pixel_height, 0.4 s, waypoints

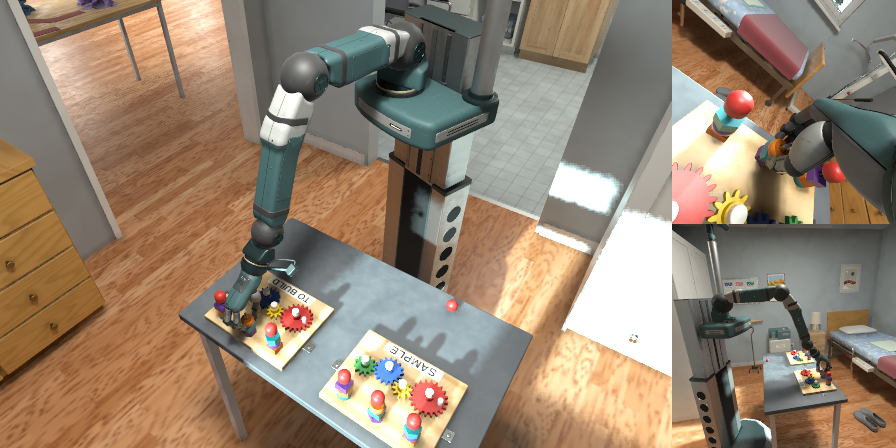R -235 949 700, 0 100 0, -67 0 -75, 28, tips 15 24 125, 21 66 126, 4 67 126. Base. Camera 1020, -1 67 74, 100 2 0

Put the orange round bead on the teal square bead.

R245316083500500500526t500488499i500515499m500514499 B500500500
